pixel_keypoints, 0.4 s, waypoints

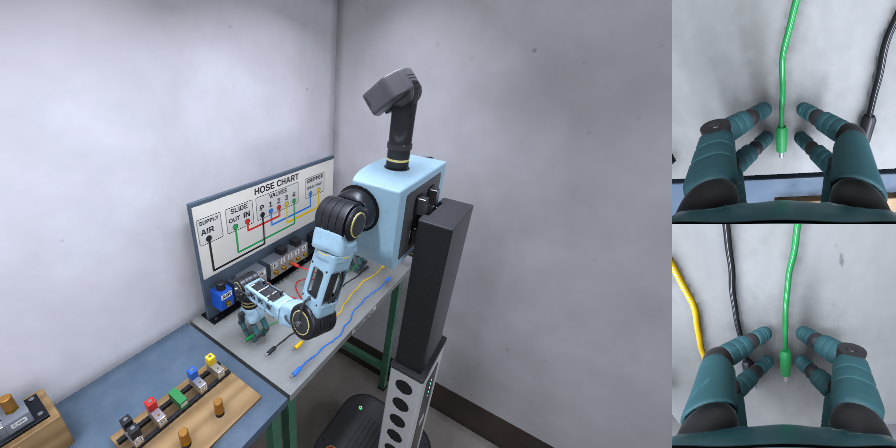R 84 199 1546, -6 90 43, -75 -32 57, 24, tips 19 -20 131, 19 20 131, -19 20 131, -19 -20 131. L -283 381 1158, -1 87 49, 76 32 -56, 25, tips 19 20 131, 19 -20 131, -19 -20 131, -19 20 131. Base. Camera 892, 4 -89 -45

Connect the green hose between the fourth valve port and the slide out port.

R518528502519564504514560499t500504500i500495500m500495500r500505500 L414622502422665505415657500t500496500i500504500m500504500r500496500 B500500500
